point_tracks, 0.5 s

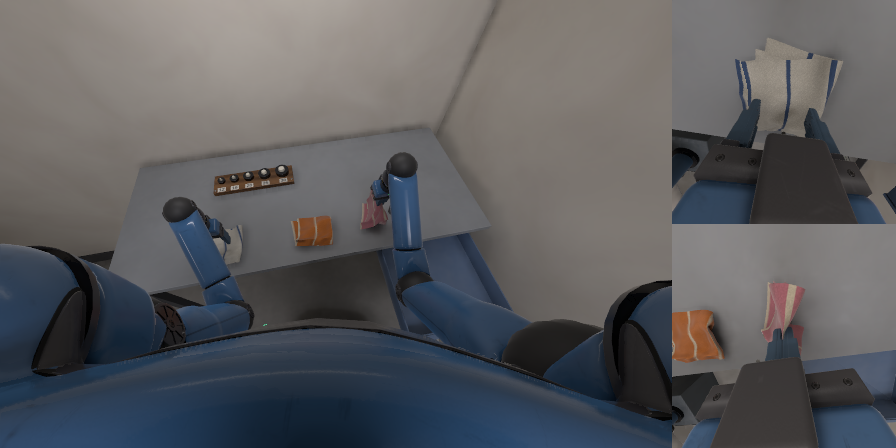R 157 -82 803, -7 30 95, 98 -16 13, 3. L -424 62 798, -4 43 90, 98 -16 13, 64. Base. Camera 1586, 0 -50 -87
0: (388.9, 184.3, 0.689)
1: (375.8, 200.5, 0.801)
2: (382.0, 199.5, 0.804)
10: (199.1, 226.2, 0.690)
11: (228.4, 238.3, 0.803)
12: (203.6, 242.4, 0.793)
base: (0.000, 0.000, 0.000)

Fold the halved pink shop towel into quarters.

0: (411.1, 185.8, 0.746)
1: (391.8, 203.8, 0.847)
2: (396.4, 203.6, 0.853)
10: (199.4, 226.1, 0.690)
11: (228.6, 238.2, 0.804)
12: (203.8, 242.3, 0.793)
